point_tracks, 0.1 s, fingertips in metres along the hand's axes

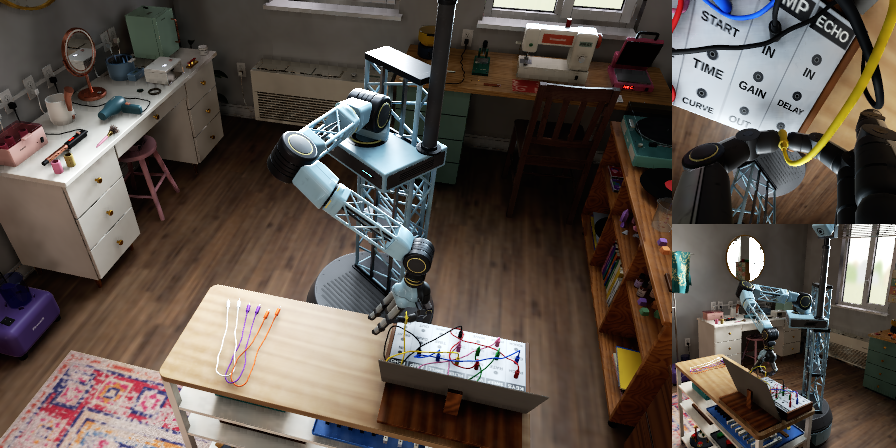R 224 311 1712, -6 78 62, -99 5 -15, 5, tips 0 -16 157, 30 104 173, 0 12 159, -30 104 173. Base. Camera 1410, 0 -77 -63
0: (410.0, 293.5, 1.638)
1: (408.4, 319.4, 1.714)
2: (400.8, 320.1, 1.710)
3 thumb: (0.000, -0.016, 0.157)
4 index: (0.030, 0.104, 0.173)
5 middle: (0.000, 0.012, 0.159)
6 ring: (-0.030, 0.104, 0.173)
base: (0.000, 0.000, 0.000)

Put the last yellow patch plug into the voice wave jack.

0: (411.0, 288.8, 1.624)
1: (408.5, 315.2, 1.700)
2: (402.5, 315.6, 1.697)
3 thumb: (0.000, 0.003, 0.145)
4 index: (0.030, 0.108, 0.170)
5 middle: (0.000, -0.016, 0.138)
6 ring: (-0.030, 0.108, 0.170)
